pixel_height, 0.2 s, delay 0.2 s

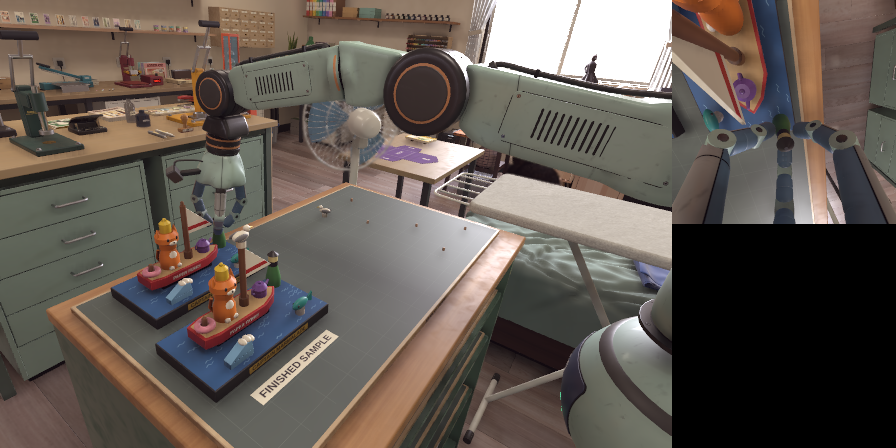R -211 350 693, -13 99 3, -25 -6 97, 24, tips 0 -20 146, 17 10 147, -17 11 146. Base. Camera 433, 3 44 90, 100 -6 0

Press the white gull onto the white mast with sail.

R224211102501499501514t500493500i506503500m493503500 B500500500
